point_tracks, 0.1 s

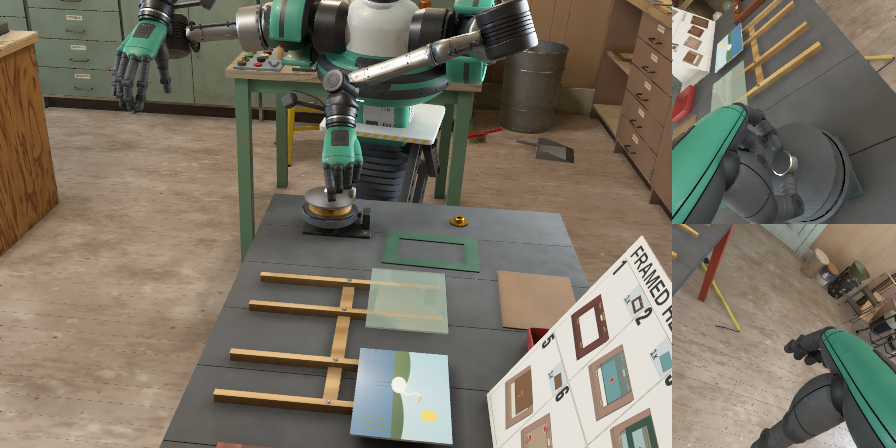R -353 -247 1346, -3 89 45, -28 43 -86, 96, tips 15 -12 123, 21 106 124, 4 106 125, -13 107 122, -28 104 102. L -8 -52 1376, -3 89 45, -2 -45 89, 16, tips 17 -25 106, 17 -68 107, 6 -45 62, -10 -43 56, -22 -42 51. Base. Camera 644, 3 -89 -45
0: (145.4, 31.3, 1.292)
1: (166.1, 86.7, 1.396)
2: (135.4, 103.0, 1.297)
3: (0.015, -0.012, 0.123)
4: (0.021, 0.106, 0.124)
5: (0.004, 0.106, 0.125)
6: (-0.013, 0.107, 0.122)
7: (-0.028, 0.104, 0.102)
10: (332.3, 139.0, 1.322)
11: (330.7, 192.8, 1.392)
12: (330.9, 200.5, 1.360)
13: (0.017, -0.025, 0.106)
14: (0.017, -0.068, 0.107)
15: (0.006, -0.045, 0.062)
16: (-0.010, -0.043, 0.056)
17: (-0.022, -0.042, 0.051)
base: (0.000, 0.000, 0.000)

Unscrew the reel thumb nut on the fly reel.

0: (145.4, 31.5, 1.292)
1: (166.1, 87.0, 1.396)
2: (135.4, 103.3, 1.297)
10: (332.7, 139.6, 1.320)
11: (335.1, 193.8, 1.389)
12: (326.4, 200.5, 1.361)
13: (0.017, -0.026, 0.106)
14: (0.017, -0.067, 0.107)
15: (0.006, -0.045, 0.063)
17: (-0.021, -0.042, 0.051)
